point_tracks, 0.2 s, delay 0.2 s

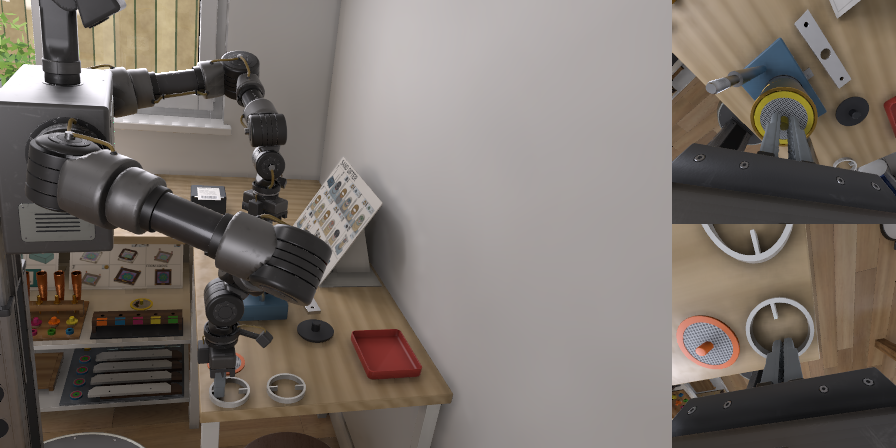R -238 336 1138, -12 91 39, 25 41 -88, 3. L -188 40 1426, -12 91 39, 81 32 -49, 12. Base. Camera 1556, 13 -91 -39
0: (220.7, 339.2, 1.091)
1: (217.8, 384.3, 1.148)
2: (218.5, 391.9, 1.128)
10: (264.7, 194.9, 1.379)
11: (266.0, 240.8, 1.418)
12: (256.6, 236.7, 1.434)
base: (0.000, 0.000, 0.000)

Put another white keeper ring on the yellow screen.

0: (220.7, 339.5, 1.091)
1: (217.8, 385.0, 1.147)
2: (218.5, 391.6, 1.129)
10: (264.1, 199.0, 1.384)
11: (263.7, 243.9, 1.426)
12: (257.9, 241.3, 1.436)
